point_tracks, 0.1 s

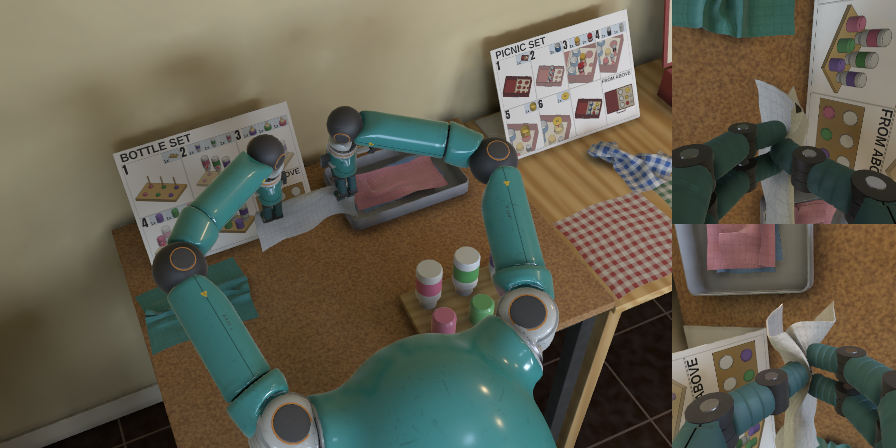R 5 -93 1738, -5 44 90, 38 84 -39, 0, tips 0 7 141, 12 22 145, -12 22 145. L -150 -32 1694, -7 45 89, -37 -84 39, 0, tips 0 0 140, 12 -7 145, -12 -7 145. Base. Camera 1405, -6 -68 -73
0: (340.3, 153.8, 1.631)
1: (335.5, 178.1, 1.742)
2: (338.9, 185.3, 1.734)
3: (0.000, 0.007, 0.141)
4: (0.012, 0.022, 0.145)
5: (-0.012, 0.022, 0.145)
10: (265.6, 181.4, 1.587)
11: (264.8, 204.8, 1.698)
12: (267.9, 212.4, 1.690)
13: (0.000, 0.000, 0.140)
14: (0.012, -0.007, 0.145)
15: (-0.012, -0.007, 0.145)
base: (0.000, 0.000, 0.000)

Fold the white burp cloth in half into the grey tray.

0: (340.4, 153.7, 1.631)
1: (335.5, 178.0, 1.742)
2: (339.0, 185.3, 1.734)
3: (0.000, 0.028, 0.125)
4: (0.012, 0.000, 0.137)
5: (-0.012, 0.000, 0.137)
10: (265.7, 181.3, 1.587)
11: (264.8, 204.7, 1.698)
12: (267.9, 212.3, 1.690)
13: (0.000, -0.020, 0.127)
14: (0.012, 0.015, 0.133)
15: (-0.012, 0.015, 0.133)
base: (0.004, -0.033, -0.002)
